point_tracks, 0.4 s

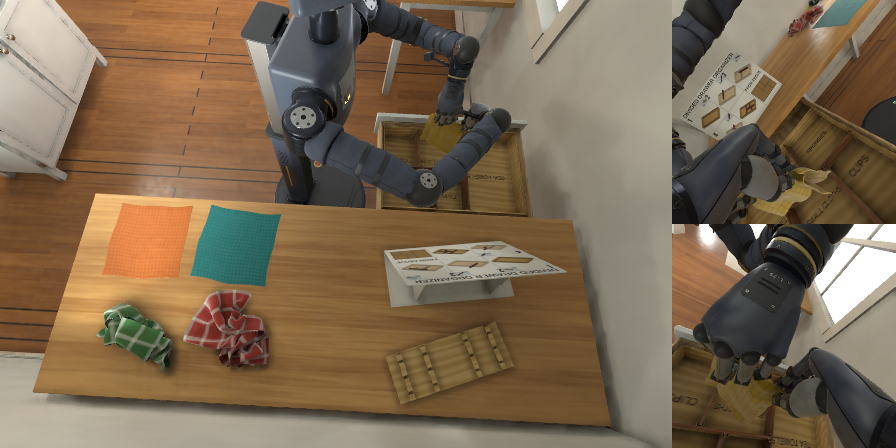R 442 -335 1058, -8 23 97, 30 -92 24, 0, tips 17 38 126, 22 52 126, 4 51 126, -13 47 122, -28 49 110. L 354 -362 1066, 7 31 95, 30 -91 28, 1, tips 12 -33 125, 20 -47 124, 4 -50 126, -13 -47 122, -28 -49 109. Base. Camera 1202, 1 -30 -95
0: (482.3, 104.5, 0.941)
1: (462.9, 128.1, 1.055)
2: (464.1, 123.2, 1.060)
3: (0.017, 0.038, 0.126)
4: (0.022, 0.052, 0.126)
5: (0.004, 0.051, 0.126)
6: (-0.013, 0.047, 0.122)
7: (-0.028, 0.049, 0.110)
10: (446.3, 94.2, 0.953)
11: (437.6, 116.3, 1.069)
12: (436.4, 121.2, 1.063)
13: (0.012, -0.033, 0.125)
14: (0.020, -0.047, 0.124)
15: (0.004, -0.050, 0.126)
16: (-0.013, -0.047, 0.122)
17: (-0.028, -0.049, 0.109)
base: (0.000, 0.000, 0.000)

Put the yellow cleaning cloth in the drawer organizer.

0: (482.2, 104.7, 0.941)
1: (462.8, 128.3, 1.055)
2: (464.0, 123.4, 1.060)
3: (0.017, 0.057, 0.119)
4: (0.020, 0.040, 0.122)
5: (0.004, 0.046, 0.124)
10: (446.2, 94.5, 0.952)
11: (437.5, 116.7, 1.069)
12: (436.3, 121.4, 1.063)
13: (0.016, -0.050, 0.120)
14: (0.020, -0.039, 0.122)
15: (0.005, -0.045, 0.124)
16: (-0.013, -0.047, 0.121)
base: (0.016, 0.001, 0.164)
